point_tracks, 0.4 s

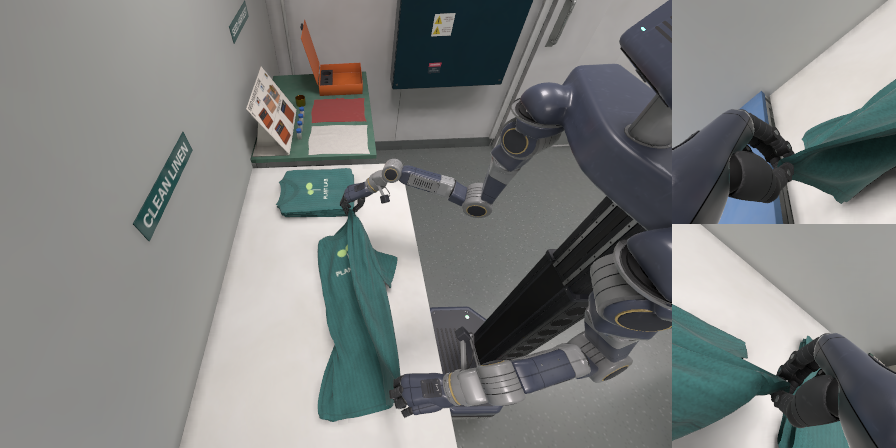R 60 -49 1179, -10 62 78, -99 -6 -8, 0, tips 17 44 122, 22 60 126, 4 59 125, -13 53 122, -28 55 109. L 165 404 729, -17 61 77, 99 11 13, 0, tips 15 -47 121, 23 -58 125, 4 -57 124, -13 -52 122, -28 -54 110. Base. Camera 1030, -5 -62 -78
0: (355.1, 188.5, 1.086)
1: (353.0, 210.6, 1.180)
2: (347.8, 210.3, 1.178)
3: (0.017, 0.044, 0.122)
4: (0.022, 0.060, 0.126)
5: (0.004, 0.059, 0.125)
6: (-0.013, 0.053, 0.122)
7: (-0.028, 0.055, 0.109)
10: (423.1, 380.0, 0.637)
11: (407.5, 390.9, 0.731)
12: (399.6, 390.6, 0.728)
13: (0.015, -0.047, 0.121)
14: (0.023, -0.058, 0.125)
15: (0.004, -0.057, 0.124)
16: (-0.013, -0.052, 0.122)
17: (-0.028, -0.054, 0.110)
base: (0.000, 0.000, 0.000)

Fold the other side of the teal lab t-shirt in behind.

0: (357.0, 179.5, 1.048)
1: (353.0, 203.1, 1.141)
2: (347.8, 202.5, 1.139)
3: (0.018, 0.068, 0.110)
4: (0.020, 0.042, 0.119)
5: (0.005, 0.050, 0.121)
10: (418.3, 378.8, 0.580)
11: (397.4, 390.6, 0.673)
12: (388.8, 390.1, 0.669)
13: (0.019, -0.067, 0.111)
14: (0.020, -0.041, 0.118)
15: (0.004, -0.051, 0.122)
